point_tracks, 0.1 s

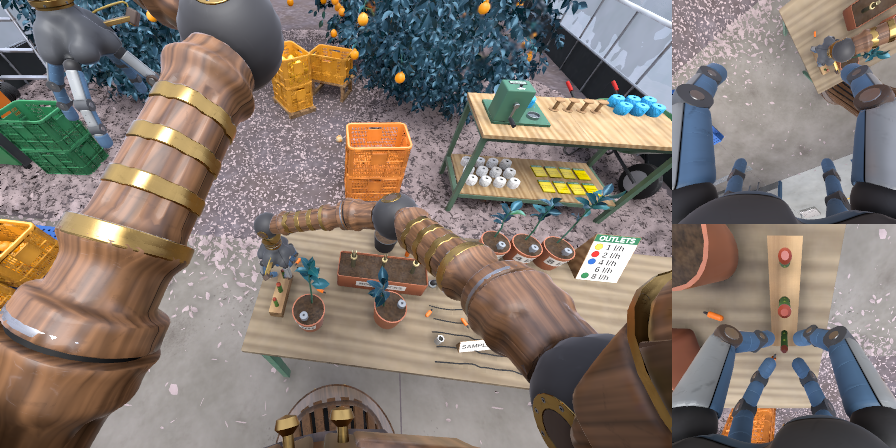R -215 178 1050, 0 61 79, -62 -62 48, 44, tips 0 -32 179, 32 0 179, 0 32 179, -32 0 179. L -463 -250 578, 0 61 79, 99 -10 8, 195, tips 0 110 179, 110 0 179, 0 -110 179, -110 0 179. Base. Camera 1061, 0 -61 -79
0: (275.4, 251.9, 0.955)
1: (285.1, 273.6, 1.034)
2: (276.7, 262.3, 1.065)
3: (0.000, -0.032, 0.179)
4: (0.032, 0.000, 0.179)
5: (0.000, 0.032, 0.179)
6: (-0.032, 0.000, 0.179)
10: (81.7, 46.1, 0.483)
11: (174.5, 105.5, 0.586)
12: (70.6, 112.1, 0.569)
13: (0.000, 0.110, 0.179)
14: (0.110, 0.000, 0.179)
15: (0.000, -0.110, 0.179)
16: (-0.110, 0.000, 0.179)
base: (0.000, 0.000, 0.000)

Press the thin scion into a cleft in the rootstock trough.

0: (276.3, 254.6, 0.969)
1: (285.7, 275.6, 1.049)
2: (277.4, 264.5, 1.079)
3: (0.000, -0.032, 0.178)
4: (0.031, 0.000, 0.179)
5: (0.000, 0.031, 0.179)
6: (-0.031, 0.000, 0.179)
10: (81.6, 46.2, 0.483)
11: (174.4, 105.6, 0.586)
12: (70.5, 112.1, 0.569)
